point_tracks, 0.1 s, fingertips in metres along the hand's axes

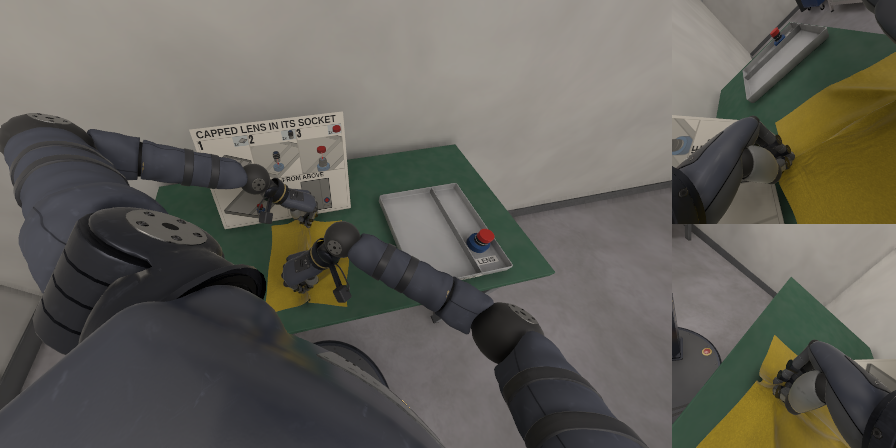R -87 167 609, 0 56 83, -98 15 -9, 0, tips 17 36 123, 22 48 125, 3 43 124, -12 47 122, -27 49 109. L -91 -3 723, 0 55 83, -98 15 -10, 0, tips 15 -45 122, 22 -50 125, 5 -48 126, -13 -47 122, -28 -49 110. Base. Head 36 56. Camera 637, 0 -56 -83
0: (295.2, 268.6, 0.510)
1: (305.7, 286.0, 0.610)
2: (298.1, 287.4, 0.608)
3 thumb: (0.017, 0.036, 0.123)
4 index: (0.022, 0.048, 0.125)
5 middle: (0.003, 0.043, 0.124)
6 ring: (-0.012, 0.047, 0.122)
7 little: (-0.027, 0.049, 0.109)
10: (301.2, 197.1, 0.623)
11: (302.6, 222.5, 0.722)
12: (309.0, 221.5, 0.724)
13 thumb: (0.015, -0.045, 0.122)
14 index: (0.022, -0.050, 0.125)
15 middle: (0.005, -0.048, 0.126)
16 ring: (-0.013, -0.047, 0.122)
17 little: (-0.028, -0.049, 0.110)
base: (0.000, 0.000, 0.000)
head: (0.623, 0.977)

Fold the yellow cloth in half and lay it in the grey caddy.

0: (294.9, 267.8, 0.506)
1: (305.5, 285.5, 0.607)
2: (297.8, 286.8, 0.605)
3 thumb: (0.020, 0.067, 0.108)
4 index: (0.018, 0.028, 0.115)
5 middle: (0.005, 0.037, 0.120)
10: (301.0, 196.0, 0.619)
11: (302.4, 221.7, 0.718)
12: (308.8, 220.7, 0.720)
13 thumb: (0.020, -0.074, 0.106)
14 index: (0.018, -0.029, 0.115)
15 middle: (0.005, -0.037, 0.119)
